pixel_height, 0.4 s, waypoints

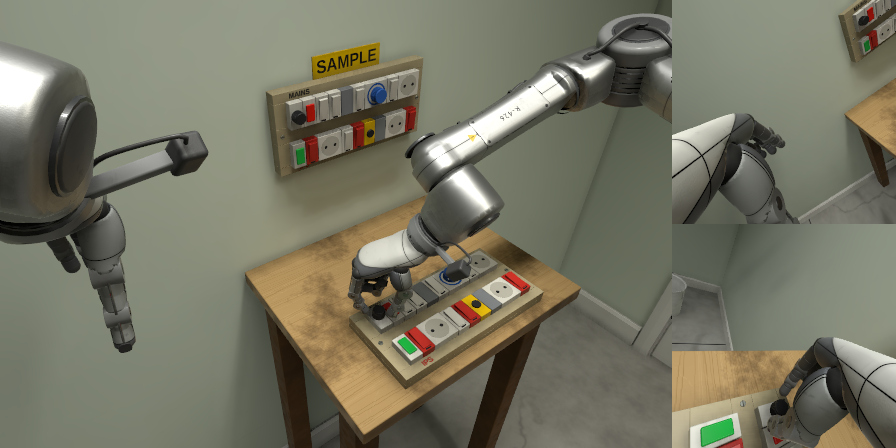R 55 544 498, 0 100 0, -98 0 20, 15, tips 15 29 134, 17 72 135, 7 47 80, -11 43 71. L -209 290 295, 0 100 0, 56 0 -83, 104, tips 9 10 133, 25 -112 135, 6 -113 135, -11 -113 131. Base. Camera 605, -1 60 80, 100 2 0

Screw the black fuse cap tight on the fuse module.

R376306059500500500492t500504500i500492501m500500500r500500500 L114288315 B500500500
